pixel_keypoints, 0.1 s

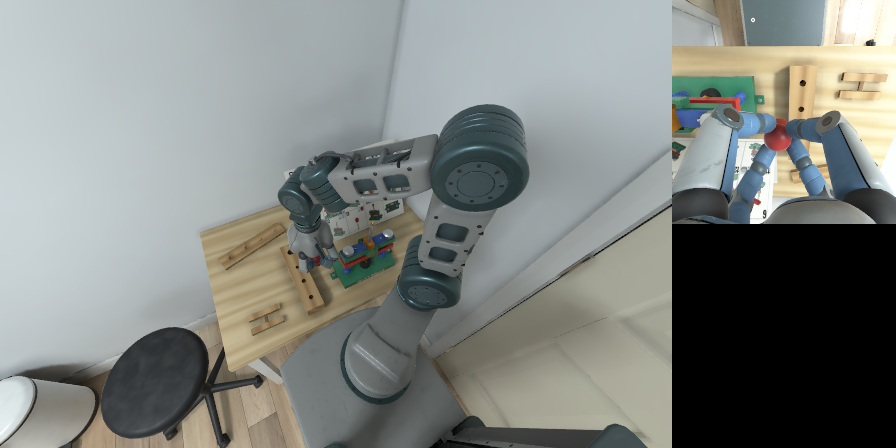R -60 92 685, 1 59 81, -95 -24 19, 23, tips 0 -26 156, 16 0 156, 0 17 156, -28 0 157. Base. Head -28 52. Camera 794, 0 -62 -79

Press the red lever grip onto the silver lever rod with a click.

R490490480497533486487529482t500527485i464500473m500463472r540500474 B500500500 E501500
